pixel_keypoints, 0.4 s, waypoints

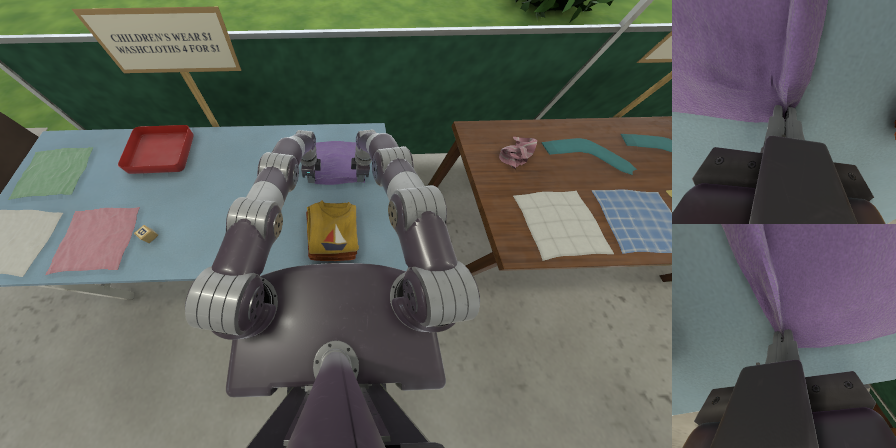R 106 -199 1009, 0 42 91, 4 -91 41, 2. L -106 -196 1008, 0 42 91, -4 91 -42, 6. Base. Camera 846, 0 -42 -91

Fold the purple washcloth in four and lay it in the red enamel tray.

R527391458523423465523419460 L471393460474425467474422461 B500500500
